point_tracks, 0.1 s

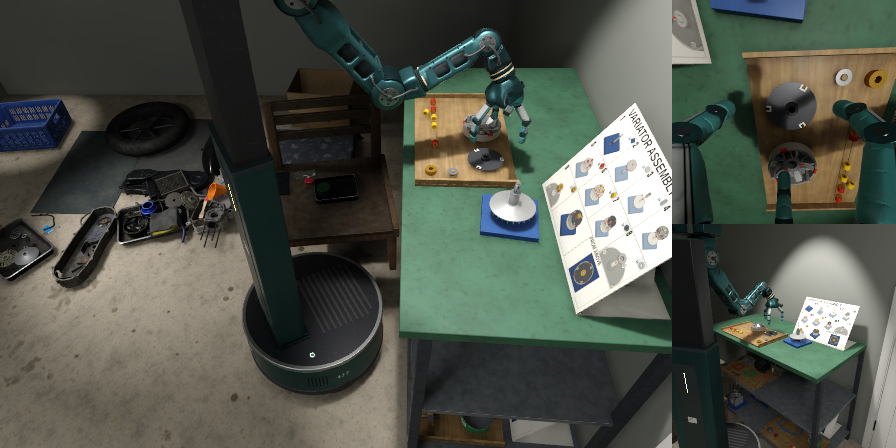R 437 -256 1376, 6 69 72, -79 -41 46, 125, tips 0 -71 153, 61 35 153, -61 35 153. Base. Camera 964, -6 -69 -72
0: (503.8, 89.9, 1.290)
1: (521.4, 137.7, 1.343)
2: (471.5, 120.4, 1.410)
3: (0.000, -0.071, 0.153)
4: (0.061, 0.035, 0.153)
5: (-0.061, 0.035, 0.153)
base: (0.000, 0.000, 0.000)

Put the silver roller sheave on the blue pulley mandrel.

0: (498.9, 82.3, 1.332)
1: (516.2, 128.8, 1.386)
2: (467.7, 112.4, 1.452)
3: (0.000, -0.070, 0.153)
4: (0.062, 0.035, 0.153)
5: (-0.062, 0.035, 0.153)
